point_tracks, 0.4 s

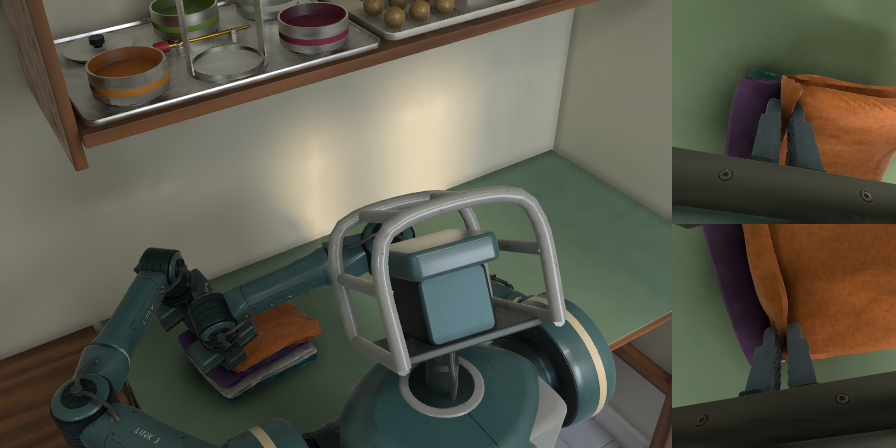R -189 246 1349, 2 49 87, 76 -58 30, 8. L -266 192 1428, 13 58 81, 75 -59 29, 8. Base. Camera 1075, -4 -80 -59
0: (219.9, 335.5, 1.245)
1: (224.2, 364.0, 1.345)
2: (236.5, 354.3, 1.354)
10: (176.8, 291.9, 1.331)
11: (201.8, 318.9, 1.432)
12: (190.1, 328.0, 1.424)
base: (0.000, 0.000, 0.000)

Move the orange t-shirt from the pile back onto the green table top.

0: (225.7, 323.1, 1.240)
1: (228.4, 353.5, 1.339)
2: (240.8, 344.2, 1.348)
10: (184.7, 279.6, 1.329)
11: (207.6, 309.4, 1.429)
12: (196.0, 317.7, 1.420)
